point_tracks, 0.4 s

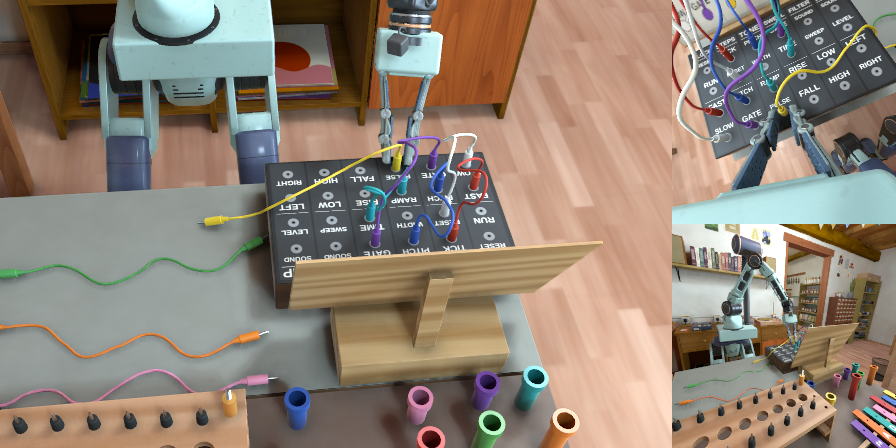R 97 -116 1213, -7 95 30, -100 -7 -1, 20. Base. Camera 933, 5 -65 -76
0: (404.4, 71.5, 1.177)
1: (409.6, 149.7, 1.213)
2: (383.9, 147.8, 1.213)
base: (0.000, 0.000, 0.000)

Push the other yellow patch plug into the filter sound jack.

0: (401.5, 48.9, 1.160)
1: (407.2, 128.4, 1.200)
2: (381.3, 126.8, 1.199)
